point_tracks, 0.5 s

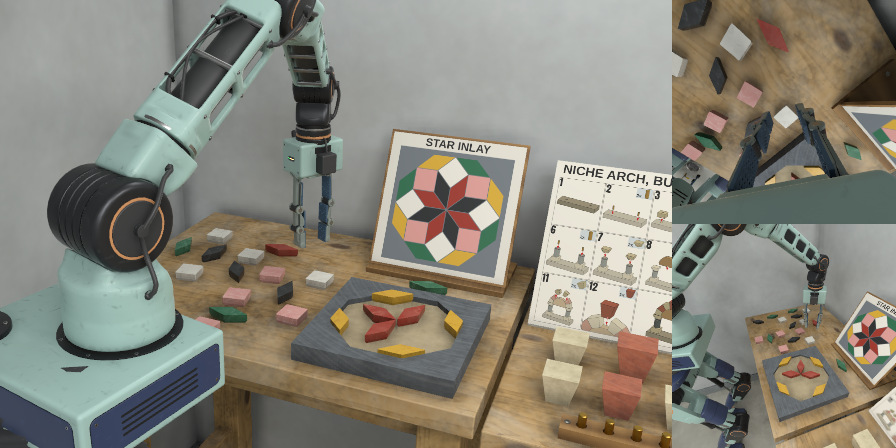R -45 16 1455, -2 93 36, 79 -20 58, 43. Base. Camera 652, 2 -93 -37
0: (311.8, 170.6, 1.412)
1: (297.3, 235.1, 1.437)
2: (324.4, 228.1, 1.474)
base: (0.000, 0.000, 0.000)

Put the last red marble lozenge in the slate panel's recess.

0: (284.5, 167.6, 1.505)
1: (272.9, 228.8, 1.528)
2: (296.1, 220.8, 1.571)
